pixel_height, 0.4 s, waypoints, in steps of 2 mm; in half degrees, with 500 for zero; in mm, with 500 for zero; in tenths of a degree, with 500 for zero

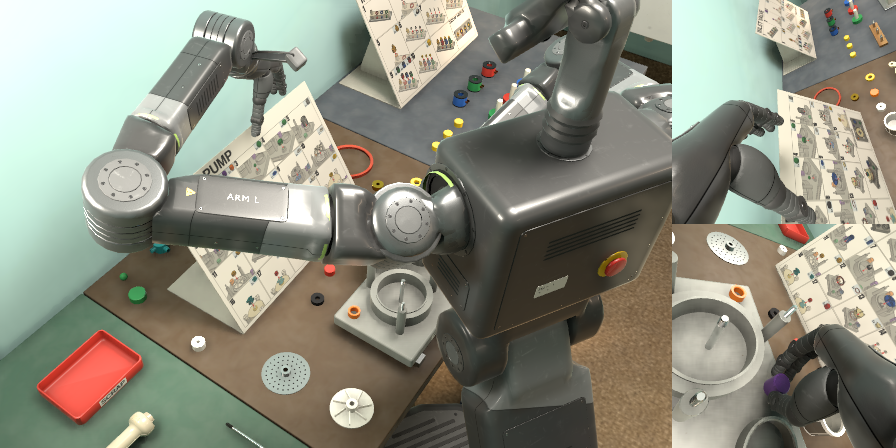R 117 1043 907, -3 100 -1, -99 -3 -17, 16, tips 15 30 124, 24 60 125, 7 61 125, -10 43 55, -22 42 51. L -111 744 980, 0 100 0, -28 1 -96, 96, tips 15 12 123, 21 -106 124, 4 -106 125, -13 -107 122, -28 -104 102. Base. Camera 1927, 0 72 69, 100 -1 0

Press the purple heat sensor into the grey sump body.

R392255442500500500507t500497500i500504500m500503500r500500500l500500500 L267107592500500500500 B500500500
